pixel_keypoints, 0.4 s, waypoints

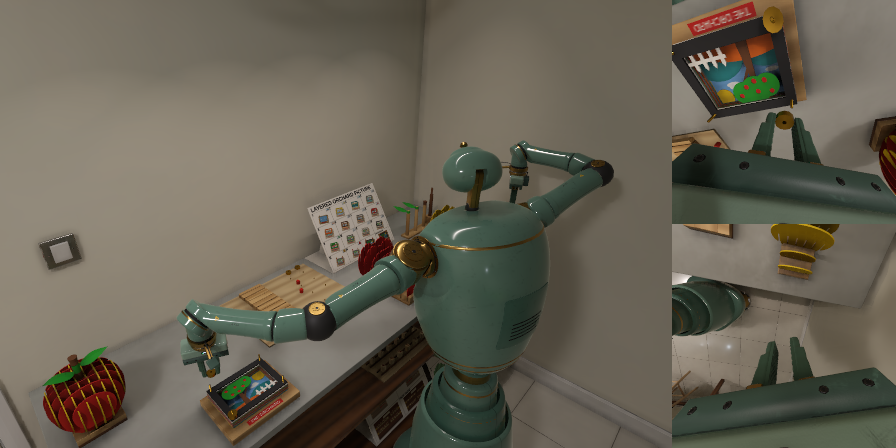R 728 -93 1672, 2 90 44, 37 -41 83, 18. L -337 394 1091, -2 81 58, -95 16 -26, 24. Base. Camera 952, -2 -90 -44

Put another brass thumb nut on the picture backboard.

R679424500 L365686496368730497376727493
